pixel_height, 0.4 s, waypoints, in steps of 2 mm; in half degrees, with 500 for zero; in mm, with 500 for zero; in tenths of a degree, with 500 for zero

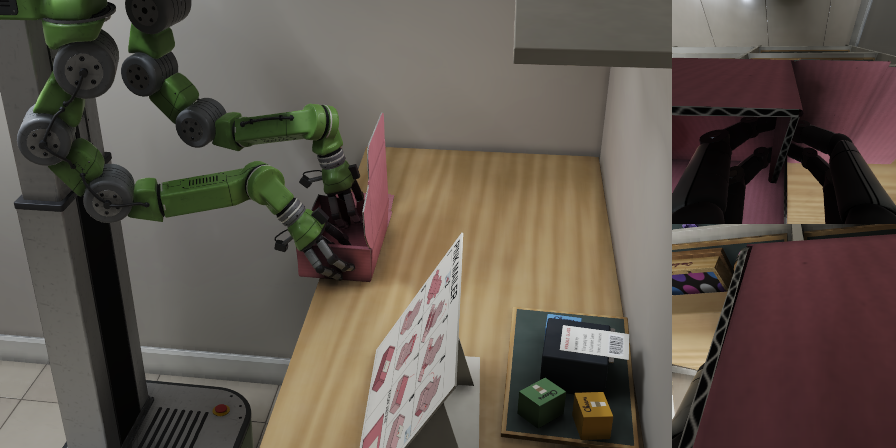R -9 1044 1714, 67 72 -16, 23 1 97, 13, tips 18 -18 144, 18 11 143, -18 8 142, -18 -17 144. L 11 1054 1933, 29 96 -7, 20 1 98, 0, tips 18 -1 140, 18 -14 140, -18 -5 141, -18 10 143. Base. Camera 1931, -1 48 88, 100 3 0

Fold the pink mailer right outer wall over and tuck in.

R345274434501498499499t500502500i500501501m500500501r500507498 L352225432501500500500t500495498i500505500m500511494r500487494 B500500500
